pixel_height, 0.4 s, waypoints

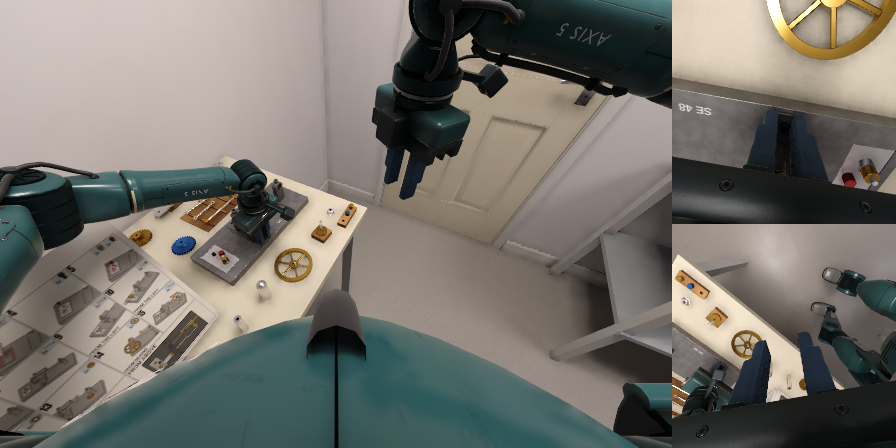R 94 250 288, -1 100 -1, 47 -1 -88, 28. L -196 553 418, -7 100 3, -52 -1 -85, 14. Base. Head 0 50. Camera 593, 0 77 64, 100 0 0

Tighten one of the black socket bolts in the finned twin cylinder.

R398182343500500500500 L263234040501390500500 B500500500
